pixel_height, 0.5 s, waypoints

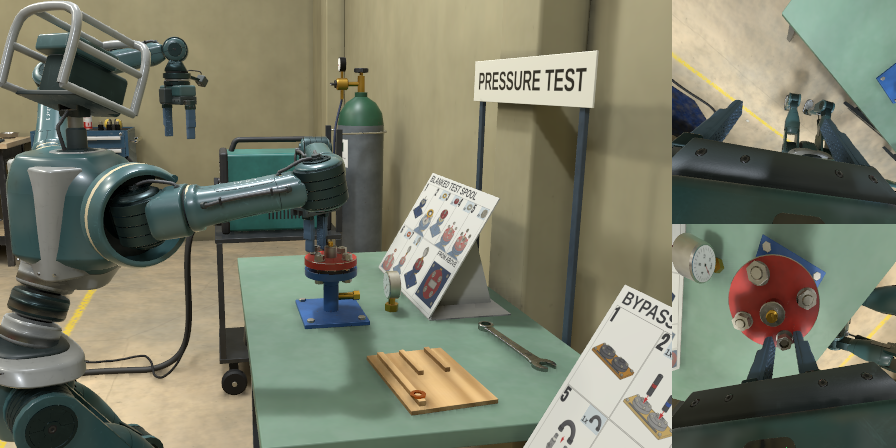R -44 346 1415, 0 100 1, -65 1 -76, 27. L -405 121 1711, 0 100 0, 65 0 -76, 110. Base. Camera 499, 0 21 98, 100 0 0

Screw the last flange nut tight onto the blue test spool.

R315244153500370499500 L179132378 B500500500
